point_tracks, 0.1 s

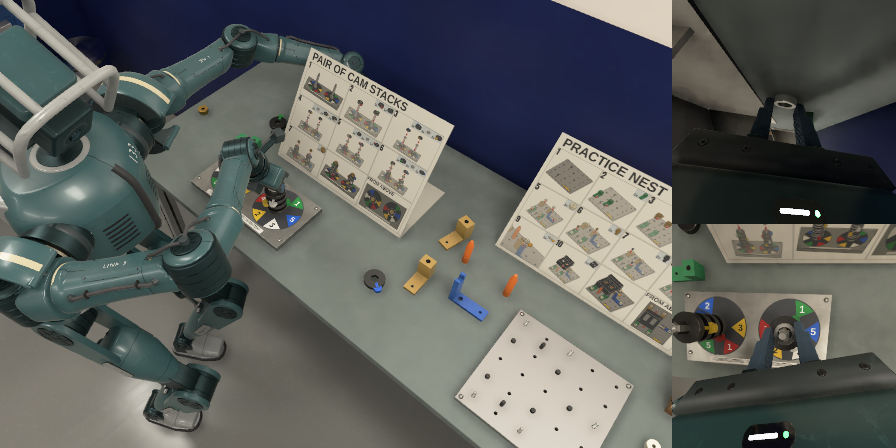R -146 -93 1220, 20 21 96, 89 36 -27, 29. L 126 -245 1442, 42 88 23, 81 -48 35, 28. Base. Camera 1038, 0 -59 -81
0: (255.0, 167.5, 1.105)
1: (263.9, 180.1, 1.226)
2: (281.7, 187.2, 1.213)
10: (362.7, 94.7, 1.414)
11: (386.9, 131.4, 1.450)
12: (373.4, 138.7, 1.433)
base: (0.000, 0.000, 0.000)

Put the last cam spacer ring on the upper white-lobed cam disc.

0: (255.0, 167.5, 1.105)
1: (261.6, 179.2, 1.228)
2: (284.2, 188.2, 1.211)
10: (362.6, 94.7, 1.413)
11: (385.5, 132.2, 1.448)
12: (374.9, 137.9, 1.435)
